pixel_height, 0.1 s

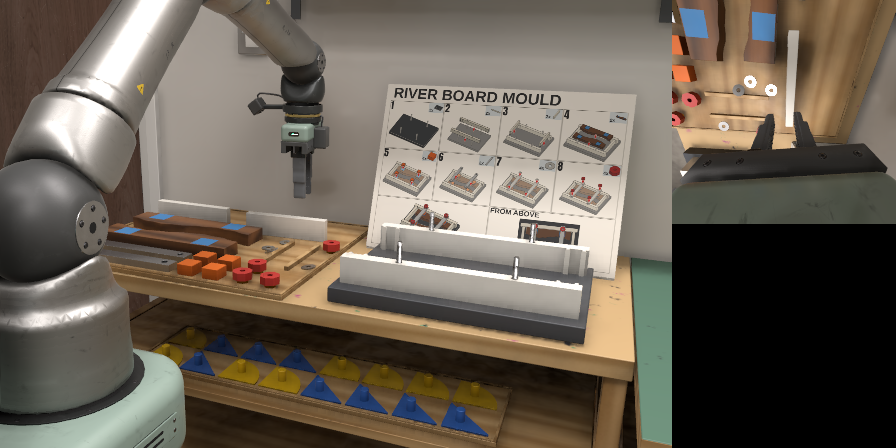R -56 271 1201, 0 100 0, 22 0 97, 27. Base. Camera 375, 0 27 96, 100 -2 0

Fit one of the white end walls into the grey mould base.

R287195087500511500500 B500500500
